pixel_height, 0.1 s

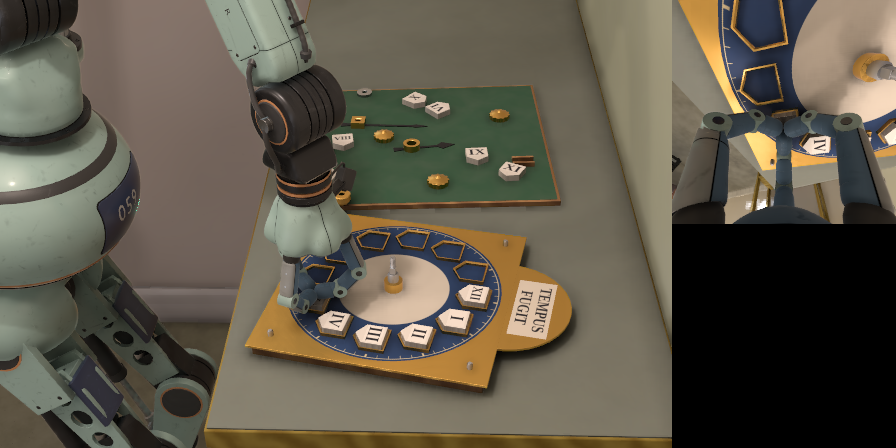R -67 760 930, 0 100 0, 53 0 -85, 3, tips 0 -11 127, 8 5 127, -8 5 127. Base. Camera 781, -3 57 82, 100 5 0

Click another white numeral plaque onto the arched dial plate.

R314312002501500501497t500505500i493496498m507496498 B500500500
